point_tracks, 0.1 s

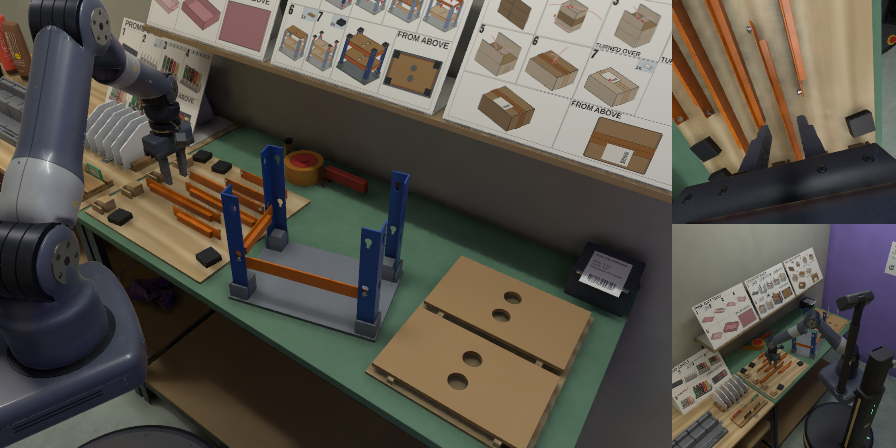R -390 -119 1308, -1 79 61, -59 49 -64, 36. Base. Camera 817, 2 -79 -62
0: (165.9, 130.2, 1.235)
1: (183.6, 169.4, 1.326)
2: (165.7, 179.4, 1.290)
base: (0.000, 0.000, 0.000)

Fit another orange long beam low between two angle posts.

0: (166.4, 132.6, 1.239)
1: (184.1, 171.4, 1.331)
2: (166.2, 181.5, 1.295)
